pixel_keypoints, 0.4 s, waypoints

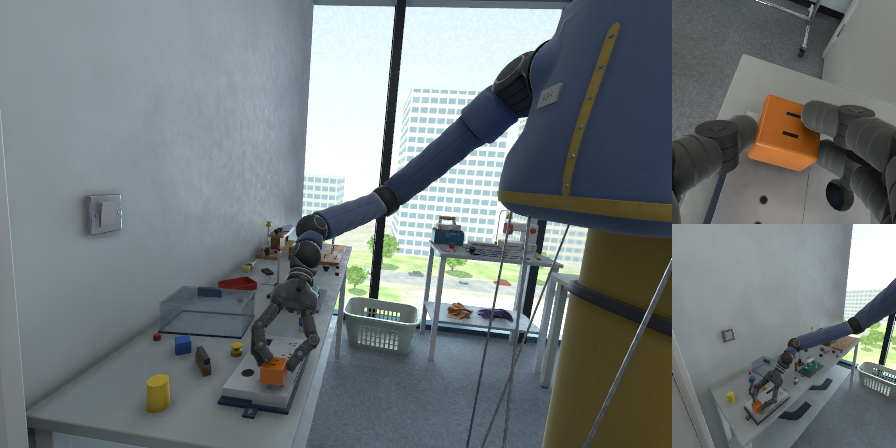R -118 275 655, -16 73 -66, -96 -27 -8, 33, tips 0 -29 176, 15 21 176, -15 32 178. Base. Camera 464, 7 -99 -15

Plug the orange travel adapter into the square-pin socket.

R457629500451712500434704502t500516495i500494498m500480494 B500500500
